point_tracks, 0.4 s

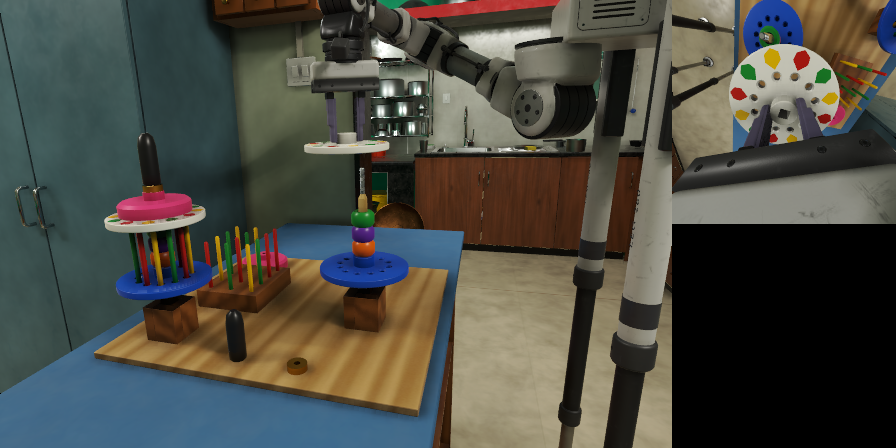R 18 -157 762, 4 97 25, -99 8 -14, 34. Base. Camera 1172, -4 -97 -25
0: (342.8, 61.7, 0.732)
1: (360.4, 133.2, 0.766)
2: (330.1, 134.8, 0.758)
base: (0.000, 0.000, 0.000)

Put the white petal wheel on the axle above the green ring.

0: (356.0, 56.8, 0.658)
1: (364.3, 136.6, 0.690)
2: (352.1, 137.3, 0.686)
